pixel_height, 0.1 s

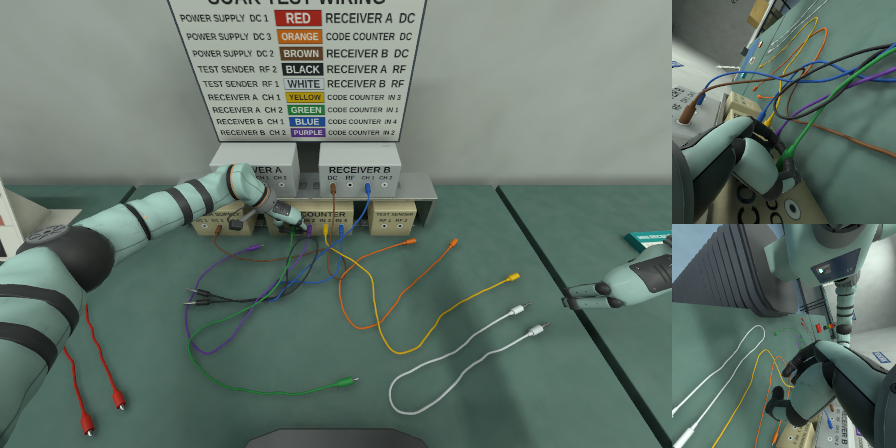R 350 352 180, -12 94 32, -94 0 -33, 9, tips 15 24 90, 15 54 92, 6 37 62. L -112 516 448, 2 98 17, -100 0 8, 1, tips 17 -29 90, 16 -48 92, 6 -38 52. Base. Head 0 39. Camera 552, 0 73 68, 100 0 0

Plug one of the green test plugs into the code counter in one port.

R572295200500500500500t500500500i500501500m500500500 L293229035501502500499t501480487i504519486m500500501 B500500500
